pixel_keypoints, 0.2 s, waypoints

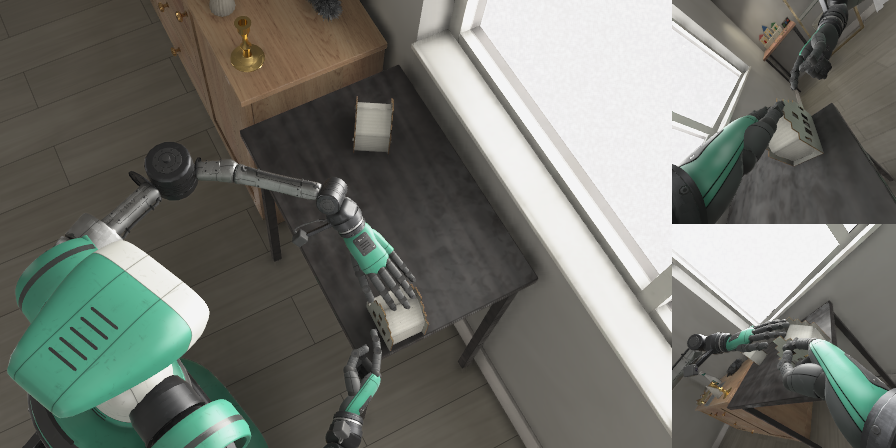R 21 252 1584, -41 -79 46, 91 -37 18, 0, tips 33 78 95, 29 110 121, 5 40 64, -10 38 59, -22 37 55. L 79 112 1662, 20 46 86, -58 -66 49, 26, tips 55 -104 74, 27 -137 104, 4 -153 103, -17 -145 97, -39 -121 88. Base. Camera 2450, 2 -42 -91

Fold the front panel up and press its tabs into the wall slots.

R541782488510704488519698488t500500500i500501500m500500500r500500500l500500501 L525533488527557490542582488t500500500i500496496m500500500r500500500l500498497 B500500500
